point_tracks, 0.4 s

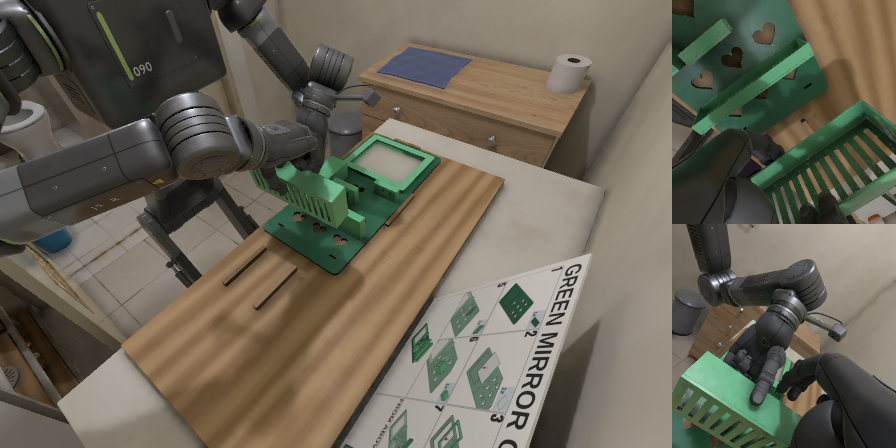R -70 -87 567, 17 48 86, 55 -77 32, 56, tips 15 12 125, 24 82 125, 6 83 126, -10 40 66, -22 39 60. L -89 -83 618, -54 72 -43, -13 -57 -81, 69, tips 15 -4 125, 23 -88 125, 6 -88 125, -10 -43 55, -22 -42 51. Base. Camera 1440, -6 -67 -74
0: (270.0, 119.2, 0.464)
1: (280.4, 188.4, 0.555)
2: (306.6, 156.0, 0.580)
3: (0.015, 0.012, 0.125)
4: (0.024, 0.082, 0.125)
5: (0.006, 0.083, 0.126)
6: (-0.010, 0.040, 0.066)
7: (-0.022, 0.039, 0.060)
10: (322.9, 138.1, 0.669)
11: (280.5, 160.6, 0.581)
12: (292.3, 193.7, 0.654)
13: (0.015, -0.004, 0.125)
14: (0.023, -0.088, 0.125)
15: (0.006, -0.088, 0.125)
16: (-0.010, -0.043, 0.055)
17: (-0.022, -0.042, 0.051)
base: (0.000, 0.000, 0.000)

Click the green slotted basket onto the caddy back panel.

0: (269.8, 119.1, 0.464)
1: (282.6, 185.5, 0.557)
2: (304.5, 158.4, 0.578)
3: (0.015, 0.017, 0.125)
4: (0.024, 0.075, 0.125)
5: (0.006, 0.074, 0.126)
7: (-0.021, 0.039, 0.060)
10: (322.9, 138.1, 0.669)
11: (281.5, 163.6, 0.587)
12: (291.5, 191.3, 0.648)
13: (0.016, -0.030, 0.123)
14: (0.023, -0.073, 0.125)
15: (0.006, -0.076, 0.124)
16: (-0.010, -0.043, 0.056)
